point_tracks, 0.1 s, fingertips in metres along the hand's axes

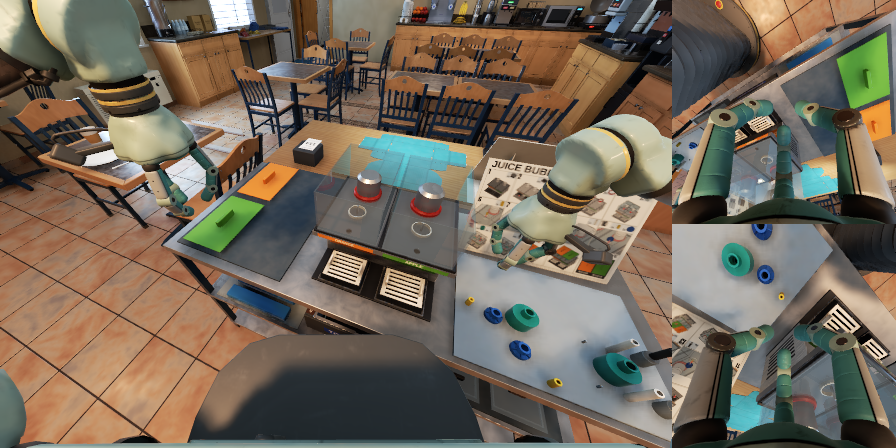R 362 69 473, 0 70 72, -97 -16 16, 27, tips 0 -22 146, 19 11 147, -19 11 147. L -253 -43 390, 0 69 72, -93 -27 26, 30, tips 0 23 147, 20 -11 147, -20 -12 147. Base. Camera 616, 0 -69 -72
0: (544.2, 214.5, 0.387)
1: (518.8, 257.8, 0.469)
2: (494.1, 253.6, 0.477)
3 thumb: (0.000, -0.022, 0.146)
4 index: (0.019, 0.011, 0.147)
5 middle: (-0.019, 0.011, 0.147)
10: (148.2, 130.2, 0.304)
11: (179.0, 195.0, 0.397)
12: (200.8, 201.9, 0.384)
13 thumb: (0.000, 0.023, 0.147)
14 index: (0.020, -0.011, 0.147)
15 middle: (-0.020, -0.012, 0.147)
base: (0.000, 0.000, 0.000)

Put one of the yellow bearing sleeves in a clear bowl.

0: (526.4, 239.3, 0.430)
1: (505.8, 274.5, 0.514)
2: (483.4, 270.7, 0.521)
3 thumb: (0.000, -0.022, 0.147)
10: (148.2, 130.2, 0.303)
11: (179.1, 195.0, 0.397)
12: (200.8, 201.9, 0.384)
14 index: (0.020, -0.012, 0.147)
15 middle: (-0.020, -0.011, 0.147)
